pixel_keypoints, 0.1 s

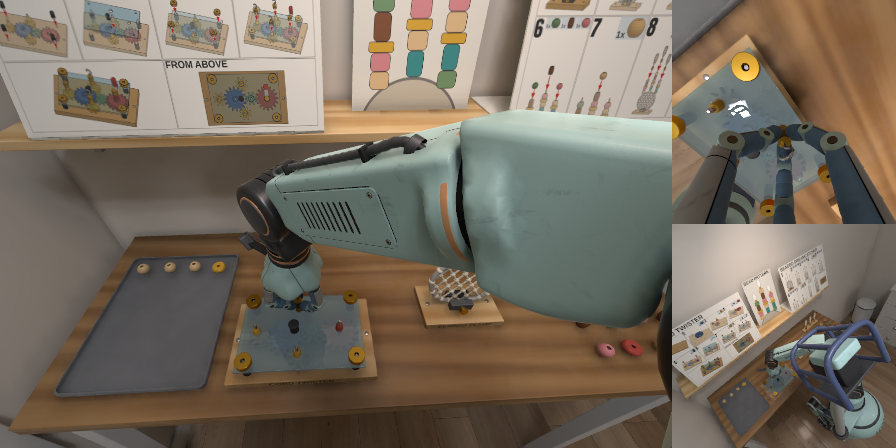R -69 139 521, -2 66 75, 88 -34 33, 7, tips 0 -11 145, 10 5 145, -10 7 145. Base. Head -3 42. Camera 518, 0 -74 -67

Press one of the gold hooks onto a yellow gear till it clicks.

R455560507452621503470609507t500520488i474486480m525485482 B500500500
